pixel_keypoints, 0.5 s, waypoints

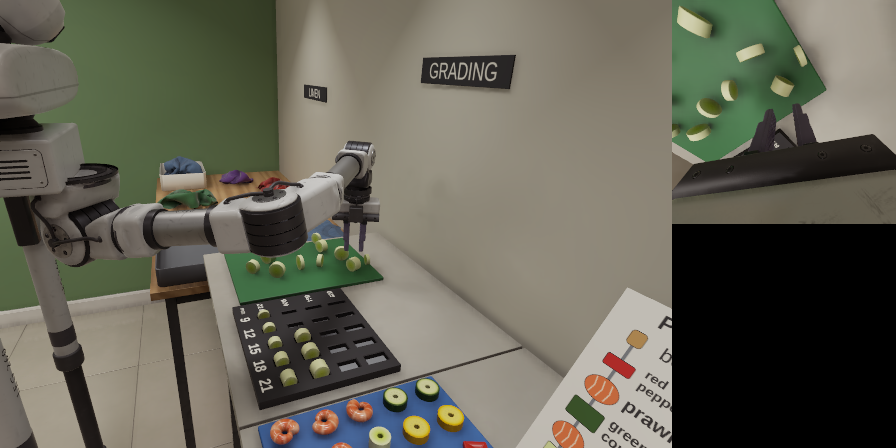R 44 54 988, -3 93 36, 100 5 -2, 25. Base. Camera 492, 3 -93 -36

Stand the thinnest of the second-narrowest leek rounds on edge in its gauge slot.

R533463561523528554539526564 B500500500
